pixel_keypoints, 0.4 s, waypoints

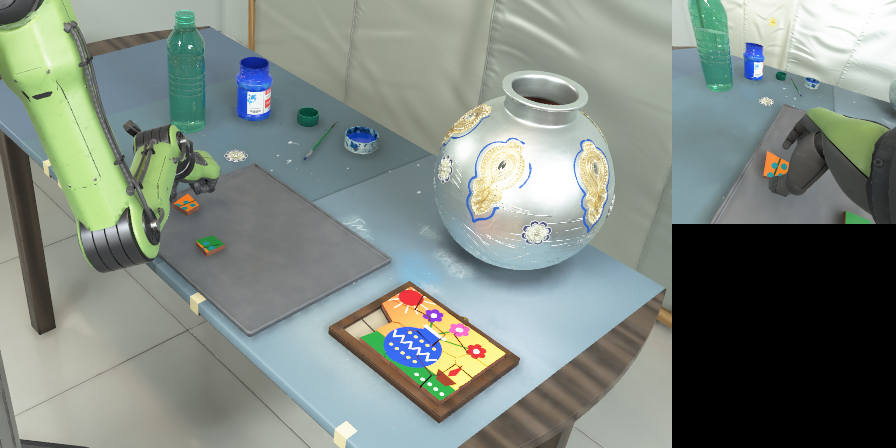R -283 -62 1576, -31 58 75, 72 -37 58, 31, tips 15 15 124, 15 78 125, 6 44 74, -10 40 66. Base. Camera 932, 8 -81 -58

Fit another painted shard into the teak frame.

R364402510341468510361455508t500503500i500497500m500500500r500499499 B500500500
